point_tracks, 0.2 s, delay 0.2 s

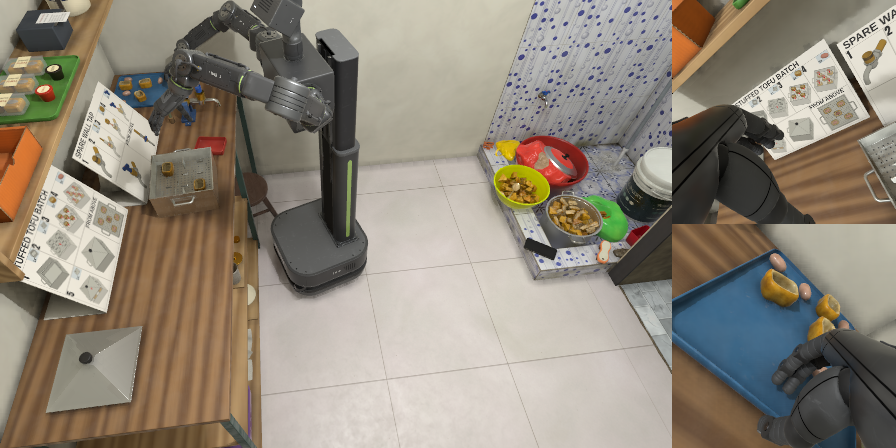R -756 -665 2050, 0 60 80, -99 10 -7, 28, tips 13 19 104, 20 60 105, 5 60 105, -9 34 56, -18 33 50. L -474 -291 1261, 0 60 80, 91 -34 25, 81, tips 13 10 103, 18 -89 104, 3 -90 105, -11 -90 102, -24 -88 86. Base. Camera 1266, 0 -60 -80
0: (166.9, 59.1, 1.954)
1: (180.0, 81.7, 2.052)
2: (169.6, 82.4, 2.049)
3: (0.013, 0.019, 0.104)
4: (0.020, 0.060, 0.105)
5: (0.005, 0.060, 0.105)
6: (-0.009, 0.034, 0.056)
7: (-0.018, 0.033, 0.050)
10: (158.2, 87.4, 1.166)
11: (188.9, 117.8, 1.274)
12: (154.2, 127.5, 1.249)
13: (0.013, 0.010, 0.103)
14: (0.018, -0.089, 0.104)
15: (0.003, -0.090, 0.105)
16: (-0.011, -0.090, 0.102)
17: (-0.024, -0.088, 0.086)
base: (0.000, 0.000, 0.000)

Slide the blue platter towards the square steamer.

0: (168.3, 62.5, 1.968)
1: (181.2, 84.8, 2.066)
2: (170.9, 85.5, 2.063)
5: (0.005, 0.060, 0.106)
6: (-0.009, 0.034, 0.055)
7: (-0.017, 0.032, 0.051)
10: (158.0, 87.4, 1.166)
11: (188.8, 117.8, 1.274)
12: (154.1, 127.6, 1.249)
